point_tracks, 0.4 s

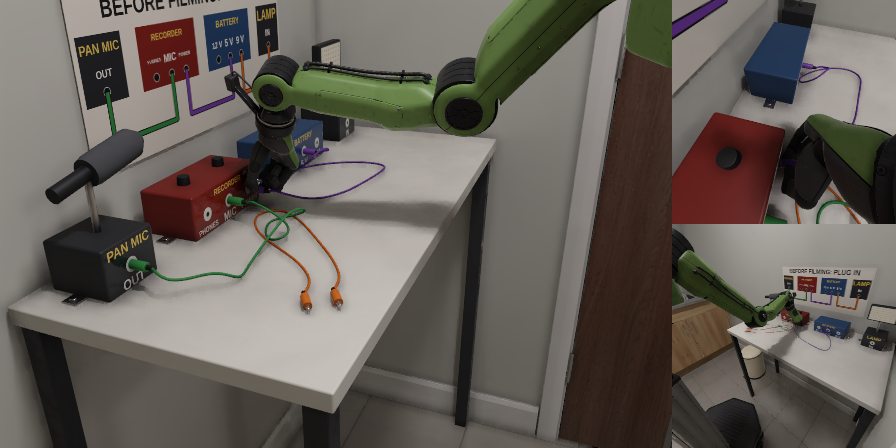R -148 -54 1085, -48 85 20, 45 5 89, 0, tips 10 40 105, 18 58 109, 6 45 63, -11 43 55. Base. Camera 419, -2 -91 -41
0: (282.7, 132.6, 1.062)
1: (247.6, 192.0, 1.076)
2: (254.1, 193.1, 1.094)
3: (0.010, 0.040, 0.105)
4: (0.018, 0.058, 0.109)
5: (0.006, 0.045, 0.063)
6: (-0.011, 0.043, 0.055)
base: (0.000, 0.000, 0.000)

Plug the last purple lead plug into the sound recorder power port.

0: (281.4, 130.5, 1.059)
1: (246.3, 190.1, 1.074)
2: (252.7, 191.2, 1.091)
3: (0.020, 0.061, 0.091)
4: (0.024, 0.035, 0.092)
